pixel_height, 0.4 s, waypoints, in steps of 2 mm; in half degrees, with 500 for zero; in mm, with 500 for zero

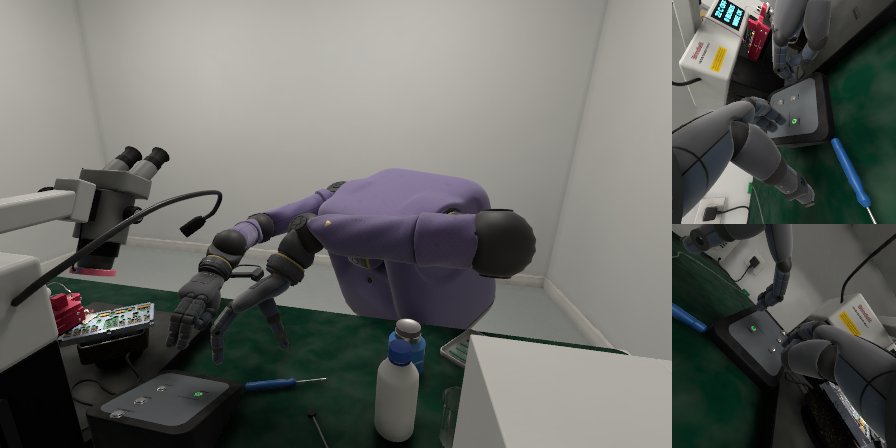R -249 360 499, -17 88 -45, -8 -47 -88, 7, tips 25 69 75, 26 92 107, 7 92 107. L -125 332 431, 9 91 -41, 92 9 39, 83, tips 17 11 104, 26 -92 107, 7 -92 107. Camera 1189, 1 28 96, 100 -2 0

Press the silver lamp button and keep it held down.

R184343413502498503499t500500500 L248352425500500500500
